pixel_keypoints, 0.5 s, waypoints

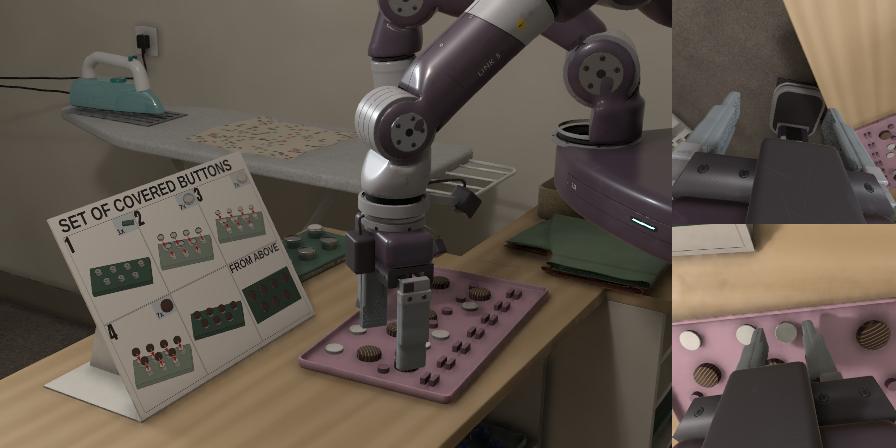R 58 119 1719, -21 89 41, 42 -29 86, 41. L 57 115 1083, 0 94 33, -33 -31 89, 94. Base. Camera 1503, 0 -94 -33

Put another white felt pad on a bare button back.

R552533505 L556500500534632500575699500 B500500500
